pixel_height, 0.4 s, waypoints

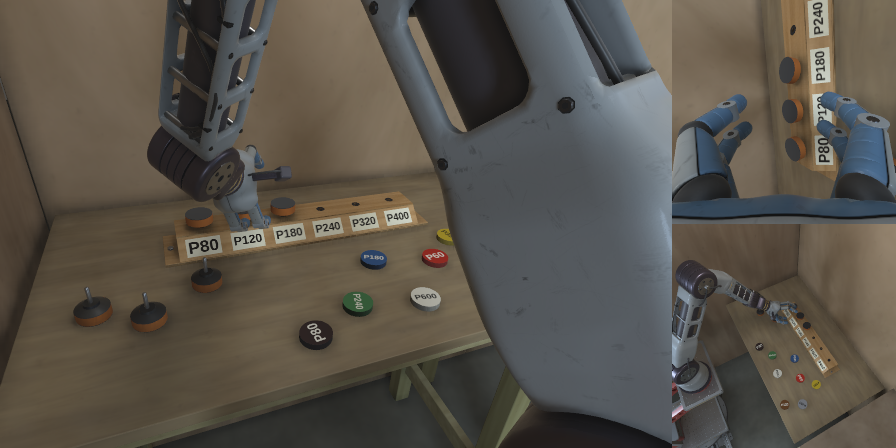R -127 331 662, 9 57 82, 17 80 -58, 82, tips 18 -49 147, 18 49 147, -18 49 147, -18 -49 147. Camera 465, 3 50 86, 100 -6 0

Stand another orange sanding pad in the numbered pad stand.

R225211118506448426499t500500500i500500500m500500500r500500500
